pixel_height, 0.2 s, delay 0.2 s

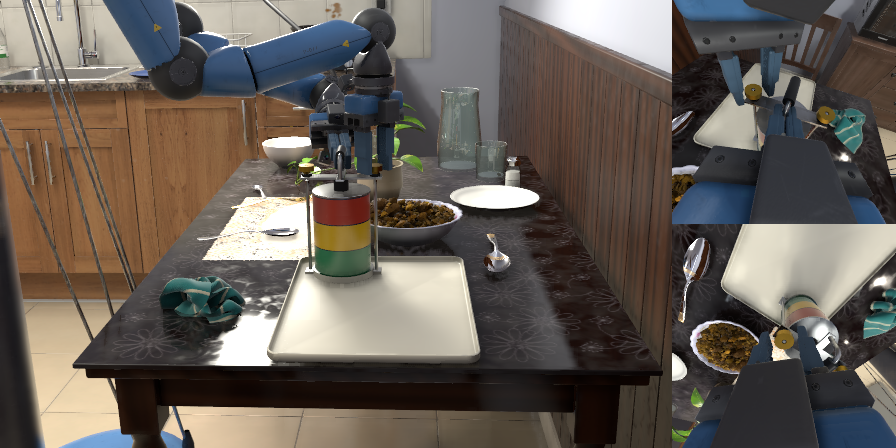R 57 323 1383, 0 100 -1, -75 -1 -66, 38. L 2 320 1422, 11 37 -92, -99 0 -12, 6. Base. Camera 525, -1 29 96, 100 3 0

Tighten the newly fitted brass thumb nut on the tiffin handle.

R374164202500500500478 L341158205500500500494 B500500500
